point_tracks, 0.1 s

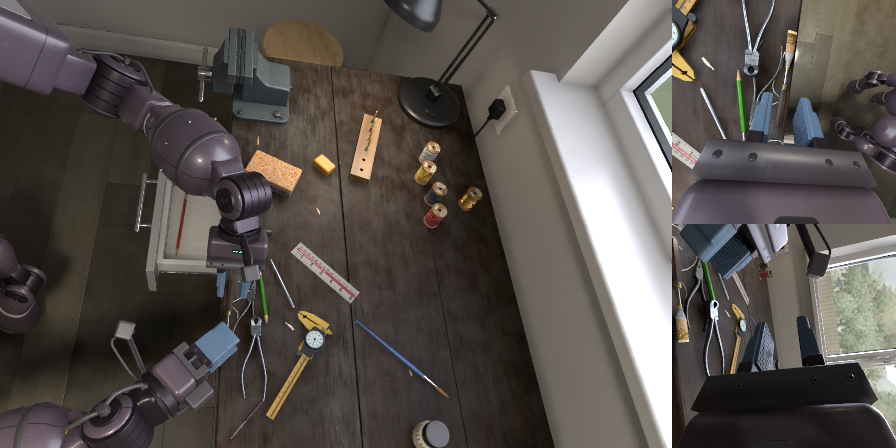R -165 172 733, 67 -54 52, 25 -49 -83, 32. L -179 107 861, -19 87 44, -97 -10 -23, 28. Camera 1639, 25 -49 -83
0: (153.2, 398.5, 0.671)
1: (221.9, 344.9, 0.755)
2: (224.0, 334.5, 0.711)
10: (239.2, 224.5, 0.808)
11: (217.4, 284.1, 0.856)
12: (245.8, 286.0, 0.867)

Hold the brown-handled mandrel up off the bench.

0: (153.2, 398.4, 0.671)
1: (221.9, 344.8, 0.755)
2: (224.0, 334.4, 0.711)
10: (236.8, 235.2, 0.827)
11: (215.7, 293.0, 0.874)
12: (243.6, 294.7, 0.886)
